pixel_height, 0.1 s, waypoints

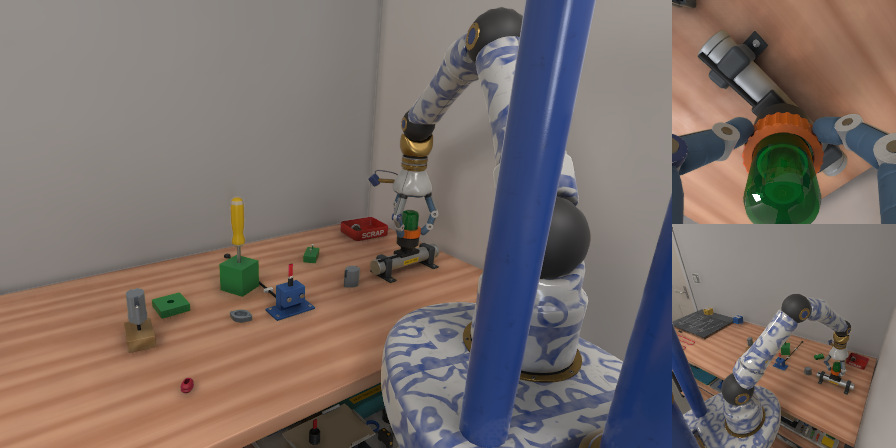R 190 396 1089, 0 100 1, 60 -1 80, 52, tips 0 -34 146, 28 16 146, -30 20 147. Base. Camera 506, 1 34 94, 100 -4 0

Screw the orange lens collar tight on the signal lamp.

R408228110500502500503t500498500i502501500m497501500 B500500500
